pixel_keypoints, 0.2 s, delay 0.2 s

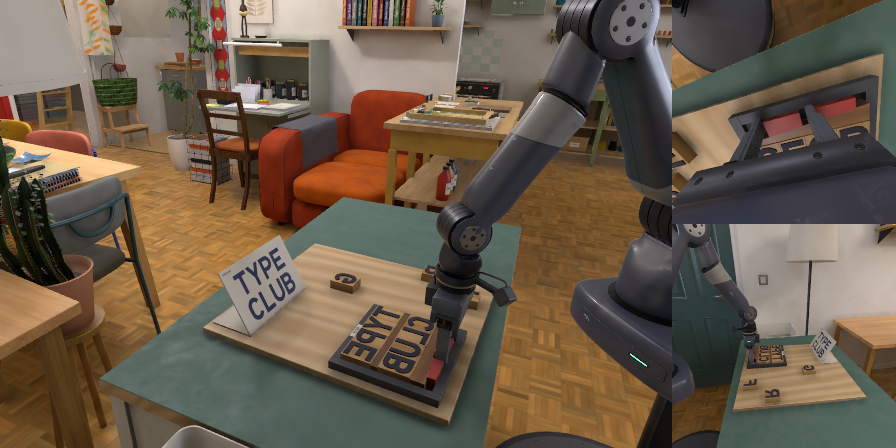R 196 212 787, -2 92 39, -46 34 -82, 61. Base. Camera 540, 2 -92 -39

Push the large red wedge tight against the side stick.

R618590500616657503603699497 B500500500
